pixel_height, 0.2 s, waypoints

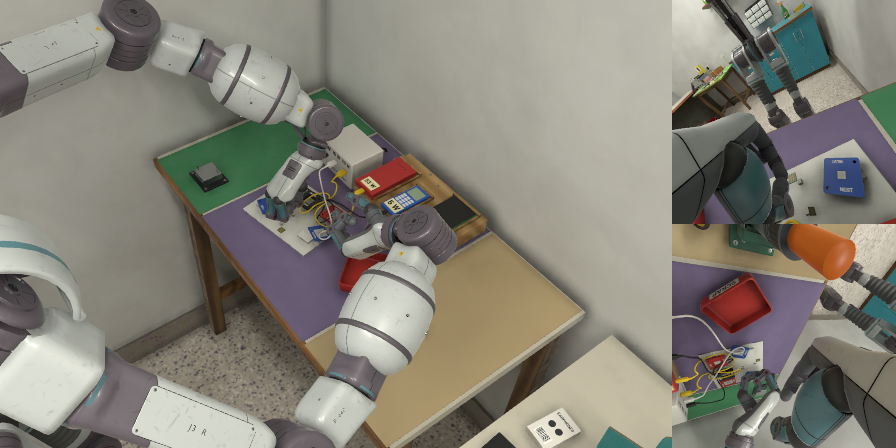R 26 1022 984, -39 6 92, -59 75 -30, 12, tips 21 35 153, 23 81 155, 9 54 93. L -105 1193 1124, 1 100 0, 60 0 80, 0, tips 24 -48 132, 28 -64 134, 9 -55 81. Base. Camera 1234, 1 74 68, 100 -1 0

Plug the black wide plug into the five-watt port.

R344207212500500500501t500500500i500500500m500500500 L288201064505511496501t500498499i500502499m500500500 B500500500
